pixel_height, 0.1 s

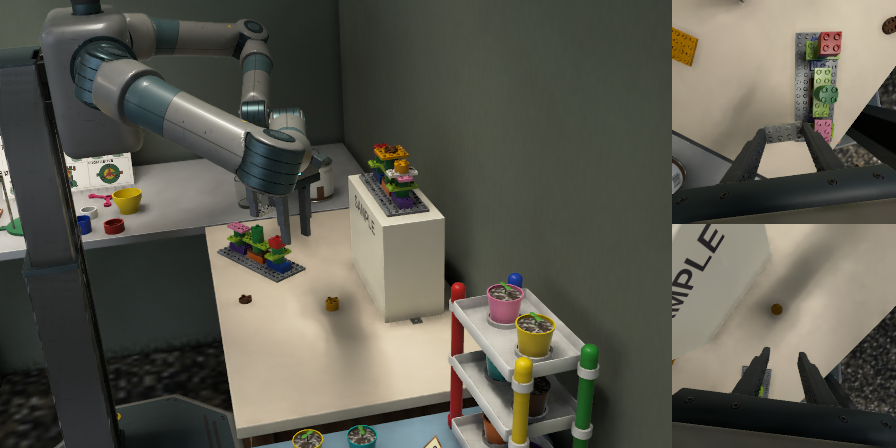R -127 733 1587, 0 100 0, -73 0 -69, 48. L -234 798 1911, 0 100 0, -62 0 -78, 63. Base. Camera 911, -2 41 91, 100 5 0

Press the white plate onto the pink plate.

R295233178500500500500 L241211115500513500490 B500500500
